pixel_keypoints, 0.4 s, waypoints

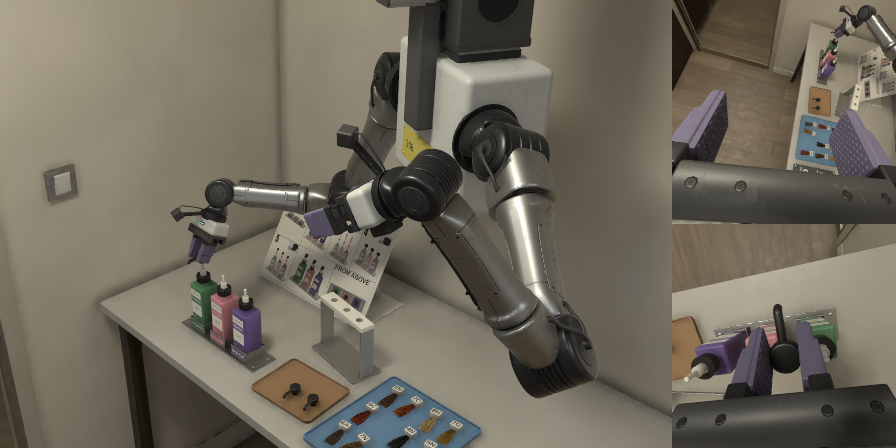R -351 81 2105, -34 93 14, -69 -35 64, 25. L 5 -19 1186, -65 18 74, 65 -38 66, 94. Base. Camera 1313, 1 -89 -46

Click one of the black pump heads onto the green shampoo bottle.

R378477523368544525360536521 L561454500 B500500500
